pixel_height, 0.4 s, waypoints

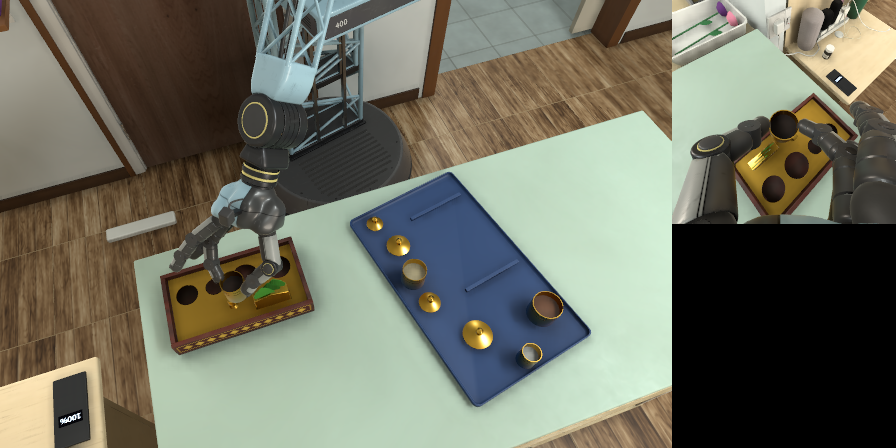R -203 773 375, -31 73 -61, -91 -3 42, 36, tips 0 -30 176, 30 95 176, 0 28 178, -30 102 174. Camera 948, -3 85 53, 100 3 0

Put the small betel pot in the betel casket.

R184267159501516500485t500512497i500500500m500482494r500506496
